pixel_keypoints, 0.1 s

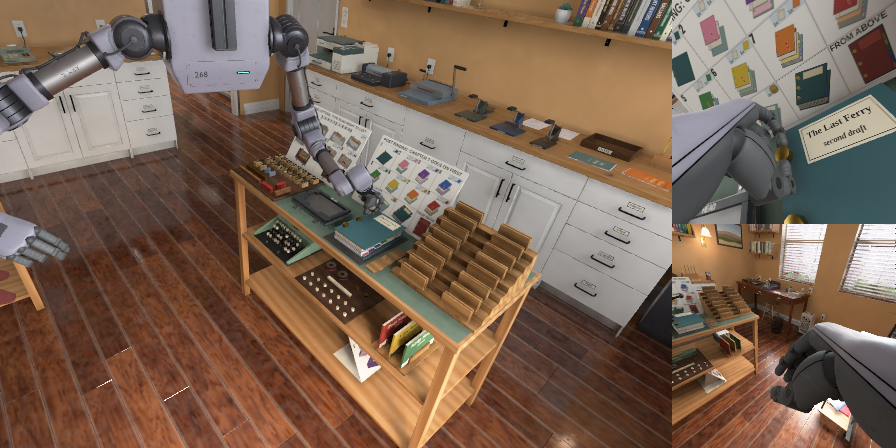R -591 54 825, 26 49 83, 91 18 -39, 14, tips 15 32 125, 22 62 125, 5 61 126, -11 40 66, -27 37 60. L 139 -41 1525, -8 82 56, -60 41 -69, 7, tips 15 -31 107, 22 -62 108, 5 -44 70, -11 -40 62, -27 -38 56. Base. Camera 867, 8 -82 -56

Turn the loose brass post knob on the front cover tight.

R167495501218534499226539502t500500500i500500500r500500500l500500500 L538443502532483506536482497t503486495i499513494m500500498r500499497l500500498 B500500500
